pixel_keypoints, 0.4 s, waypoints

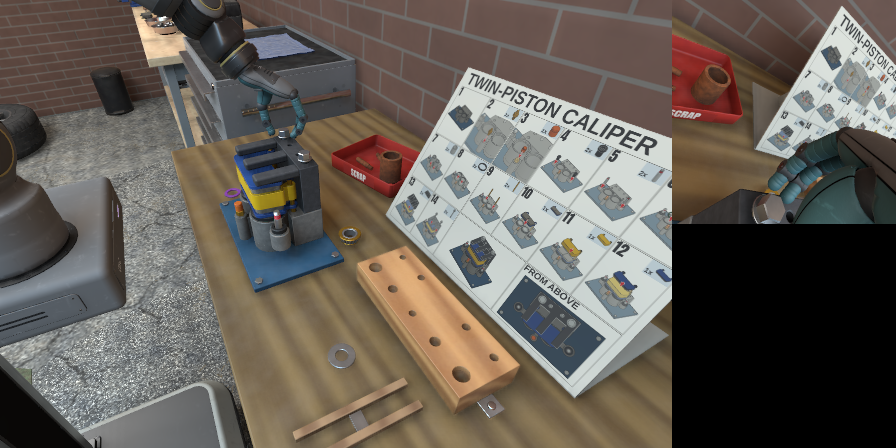R -94 -167 670, 2 79 61, 99 9 -14, 29, tips 13 18 104, 20 60 105, 5 60 105. Base. Camera 457, -3 -79 -62

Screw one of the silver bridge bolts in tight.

R437252501431363481460353521t500499500i500500500 B500500500
